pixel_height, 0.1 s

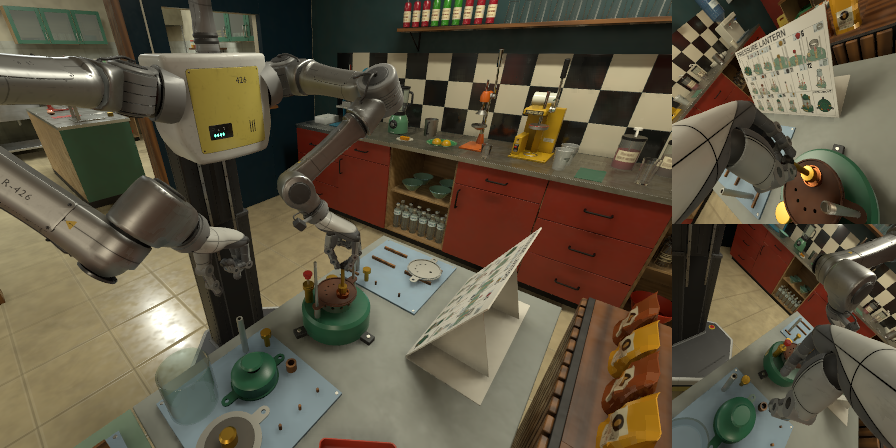R -214 396 490, 0 100 0, 47 0 88, 21, tips 14 25 134, 16 77 136, 7 47 80, -11 43 71. L 16 487 668, -1 100 1, -99 -1 -10, 6, tips 17 -38 134, 26 -61 135, 6 -60 135, -11 -47 60. Base. Camera 700, 0 48 88, 100 0 0

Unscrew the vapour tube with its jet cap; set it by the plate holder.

R226279304500500500499t500500500i500500500m500500500r500500500 L341263213499501500494t498491497i499505499m500505498r500500500 B500500500
